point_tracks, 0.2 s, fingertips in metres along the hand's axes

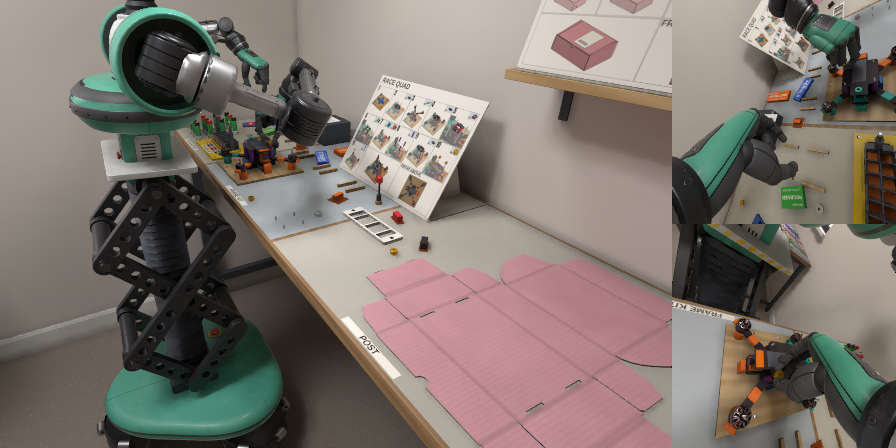R -197 -253 1330, -2 87 50, -100 -3 2, 6, tips 15 34 125, 23 57 126, 6 53 126, -11 43 56, -22 42 51. L -270 -452 1517, 1 88 47, -92 -17 35, 21, tips 15 -22 125, 15 -72 125, 6 -43 74, -10 -40 66, -22 -39 60. Base. Camera 494, -1 -88 -47
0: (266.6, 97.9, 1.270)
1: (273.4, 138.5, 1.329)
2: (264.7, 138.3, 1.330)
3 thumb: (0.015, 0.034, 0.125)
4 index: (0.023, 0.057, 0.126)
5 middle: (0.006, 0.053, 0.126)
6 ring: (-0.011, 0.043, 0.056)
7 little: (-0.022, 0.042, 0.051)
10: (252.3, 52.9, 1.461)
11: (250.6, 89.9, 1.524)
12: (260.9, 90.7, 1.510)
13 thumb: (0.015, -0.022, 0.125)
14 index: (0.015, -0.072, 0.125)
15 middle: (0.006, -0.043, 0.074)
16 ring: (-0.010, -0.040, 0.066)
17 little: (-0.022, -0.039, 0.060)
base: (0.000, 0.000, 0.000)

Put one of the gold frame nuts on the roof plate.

0: (266.6, 98.6, 1.271)
1: (272.4, 139.1, 1.331)
2: (265.7, 138.9, 1.331)
3 thumb: (0.016, 0.047, 0.121)
4 index: (0.022, 0.049, 0.123)
5 middle: (0.006, 0.049, 0.123)
10: (252.3, 52.9, 1.461)
11: (250.5, 89.9, 1.524)
12: (261.0, 90.7, 1.510)
13 thumb: (0.015, -0.021, 0.125)
15 middle: (0.006, -0.044, 0.074)
17 little: (-0.021, -0.039, 0.060)
